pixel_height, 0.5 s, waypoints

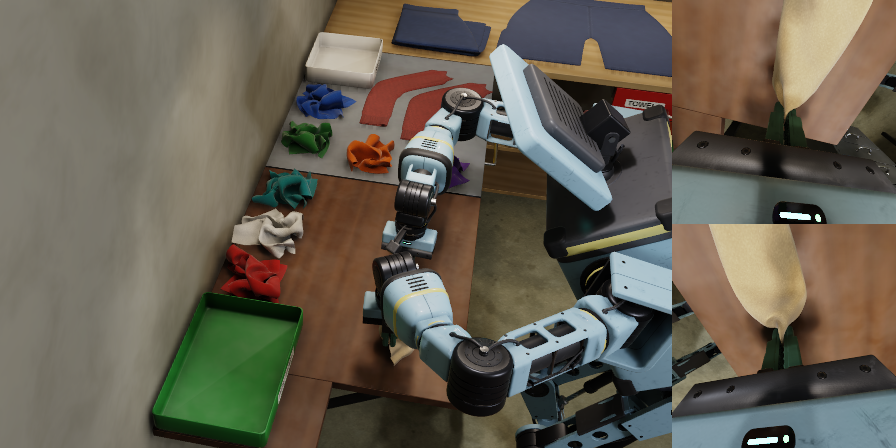R 188 1318 1317, -1 100 -7, -96 1 28, 3. L 144 1318 1125, 2 100 6, 99 -1 -11, 4. Base. Camera 1387, 2 67 75, 100 -3 0

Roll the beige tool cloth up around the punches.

R404272071500500500497 L389338070500500500496 B500500500
